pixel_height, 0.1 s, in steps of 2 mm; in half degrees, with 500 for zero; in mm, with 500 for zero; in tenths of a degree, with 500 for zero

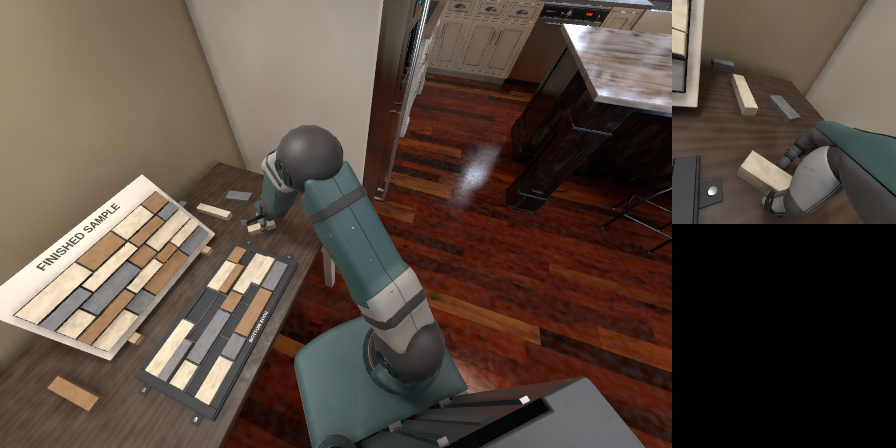R -270 726 545, -22 97 -8, -36 0 93, 22, tips 15 21 124, 16 73 125, 6 43 74. Base. Camera 1573, 0 80 60, 100 0 0

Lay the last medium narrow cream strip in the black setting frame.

R260224423500500500498t500503500i500497500m500500500
